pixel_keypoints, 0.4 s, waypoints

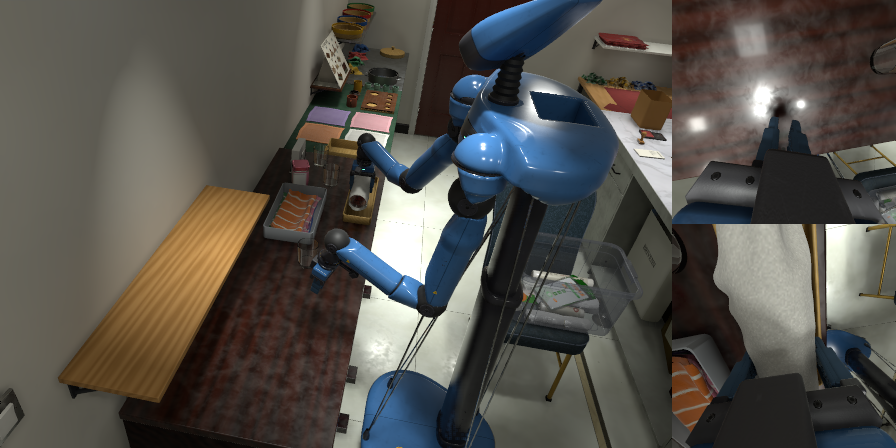R 112 -160 2249, -7 82 57, 99 15 -9, 78. L -60 202 1639, -28 68 68, 48 -51 71, 17. Base. Camera 1247, 7 -82 -57

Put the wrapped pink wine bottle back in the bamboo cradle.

R527417507515450506534454507 L490557499483587499478597499 B500500500
